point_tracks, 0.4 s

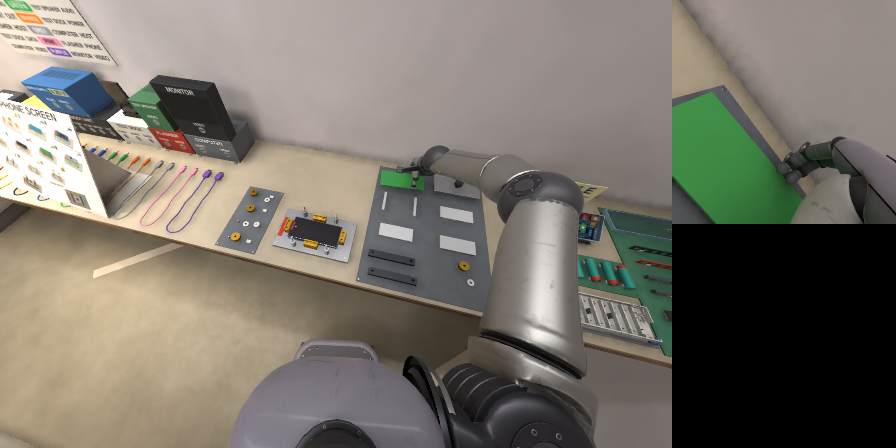R 266 -157 778, 0 52 85, 18 -84 52, 59, tips 13 3 104, 20 75 105, 5 75 105, -8 33 55. Base. Head 2 58. Camera 598, 0 -53 -85
0: (423.2, 150.2, 0.676)
1: (411.6, 186.5, 0.758)
2: (411.7, 169.7, 0.799)
3: (0.013, 0.003, 0.104)
4: (0.020, 0.075, 0.105)
5: (0.005, 0.075, 0.105)
6: (-0.008, 0.033, 0.055)
base: (0.000, 0.000, 0.000)
head: (0.043, 1.010)

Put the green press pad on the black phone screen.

0: (422.6, 151.2, 0.679)
1: (411.2, 185.2, 0.766)
2: (411.3, 172.5, 0.797)
3: (0.013, 0.017, 0.104)
4: (0.020, 0.066, 0.105)
5: (0.005, 0.069, 0.105)
6: (-0.008, 0.034, 0.054)
